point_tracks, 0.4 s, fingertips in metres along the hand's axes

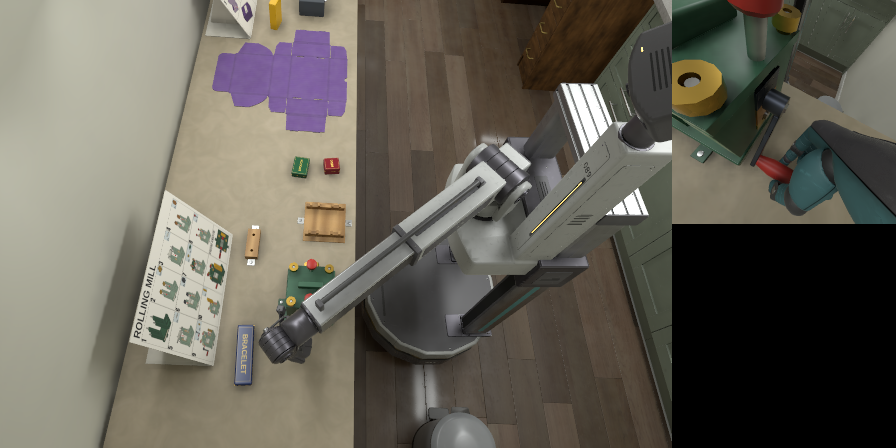R -136 332 1312, -47 16 87, 87 25 43, 4, tips 15 31 122, 16 64 123, 6 36 87, -9 31 78, -18 32 70. Base. Camera 1370, 6 -47 -88
0: (305.0, 341.6, 1.208)
1: (283.7, 338.2, 1.307)
2: (291.5, 339.4, 1.317)
3 thumb: (0.015, 0.031, 0.122)
4 index: (0.016, 0.064, 0.123)
5 middle: (0.006, 0.036, 0.087)
6 ring: (-0.009, 0.031, 0.078)
7 little: (-0.018, 0.032, 0.070)
base: (0.000, 0.000, 0.000)

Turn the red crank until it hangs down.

0: (323.0, 344.0, 1.225)
1: (302.3, 340.7, 1.327)
2: (308.5, 341.6, 1.335)
3 thumb: (0.015, 0.034, 0.121)
4 index: (0.016, 0.061, 0.122)
5 middle: (0.006, 0.036, 0.086)
6 ring: (-0.009, 0.031, 0.077)
7 little: (-0.018, 0.032, 0.071)
